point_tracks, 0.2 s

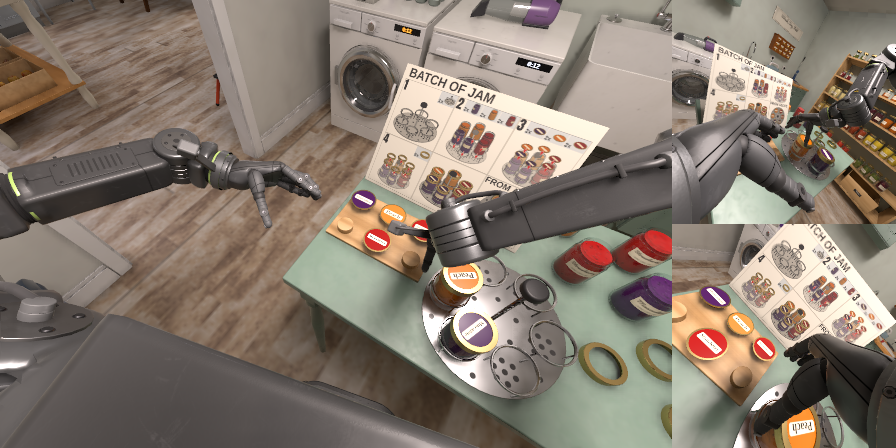R 185 42 542, 0 59 80, 46 -71 53, 81, tips 12 -11 103, 17 88 105, 4 90 105, -10 90 102, -24 87 86. L -71 -30 469, 62 78 -12, -76 54 -37, 81, tips 13 11 103, 18 -85 105, 3 -89 106, -11 -90 103, -23 -85 87. Base. Camera 600, 0 -57 -82
0: (453.3, 204.5, 0.446)
1: (424.5, 266.2, 0.516)
2: (439.4, 226.2, 0.569)
3: (0.012, -0.011, 0.103)
4: (0.017, 0.088, 0.105)
5: (0.004, 0.090, 0.105)
6: (-0.010, 0.090, 0.102)
7: (-0.024, 0.087, 0.086)
10: (249.8, 150.5, 0.484)
11: (266.2, 221.4, 0.451)
12: (315.8, 189.6, 0.488)
13: (0.013, 0.011, 0.103)
14: (0.018, -0.085, 0.105)
15: (0.003, -0.089, 0.106)
16: (-0.011, -0.090, 0.103)
17: (-0.023, -0.085, 0.087)
base: (0.000, 0.000, 0.000)

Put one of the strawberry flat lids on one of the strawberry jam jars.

0: (416.8, 196.4, 0.494)
1: (403.4, 255.6, 0.562)
2: (403.2, 215.4, 0.620)
3: (0.012, -0.010, 0.103)
4: (0.017, 0.089, 0.104)
7: (-0.024, 0.088, 0.086)
10: (250.0, 150.5, 0.484)
11: (266.4, 221.3, 0.451)
12: (316.0, 189.6, 0.488)
13: (0.013, 0.011, 0.104)
14: (0.018, -0.089, 0.104)
17: (-0.023, -0.088, 0.085)
